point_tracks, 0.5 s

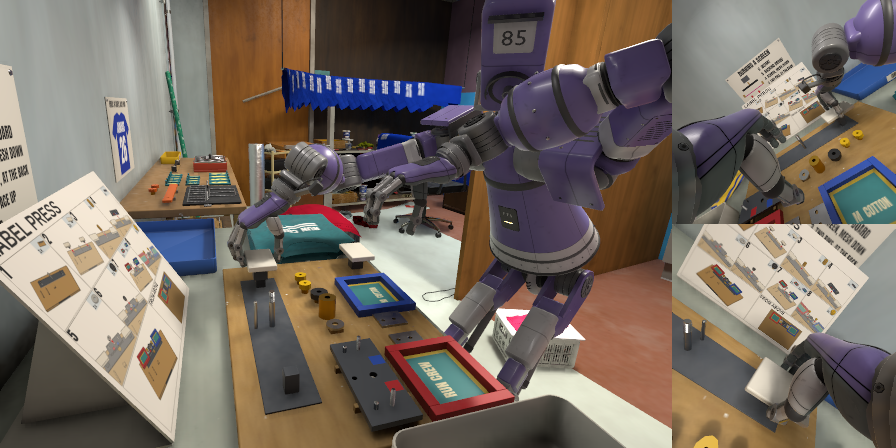R -161 72 802, -3 96 28, -94 6 -33, 53, tips 15 11 125, 21 79 125, 4 79 125, -13 78 121. L 99 -4 690, -34 92 18, 89 25 38, 73, tips 15 -3 125, 21 -91 126, 4 -91 125, -12 -92 122. Base. Camera 390, 3 -96 -29
0: (256.5, 201.4, 0.768)
1: (275.1, 255.7, 0.814)
2: (240.1, 259.0, 0.790)
3: (0.015, 0.011, 0.125)
4: (0.021, 0.079, 0.125)
5: (0.004, 0.079, 0.125)
6: (-0.013, 0.078, 0.121)
10: (415.1, 156.9, 0.668)
11: (411.3, 227.0, 0.708)
12: (368.0, 214.0, 0.672)
13: (0.015, -0.003, 0.125)
14: (0.021, -0.091, 0.126)
15: (0.004, -0.091, 0.125)
16: (-0.012, -0.092, 0.122)
base: (0.000, 0.000, 0.000)

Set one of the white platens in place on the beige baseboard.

0: (256.7, 211.5, 0.774)
1: (272.0, 265.2, 0.817)
2: (243.7, 268.0, 0.798)
3: (0.015, 0.013, 0.125)
4: (0.021, 0.078, 0.125)
5: (0.004, 0.078, 0.125)
10: (415.3, 156.8, 0.668)
11: (411.6, 226.9, 0.707)
12: (368.0, 213.9, 0.672)
13: (0.015, -0.002, 0.125)
14: (0.021, -0.090, 0.126)
15: (0.004, -0.090, 0.125)
16: (-0.013, -0.092, 0.122)
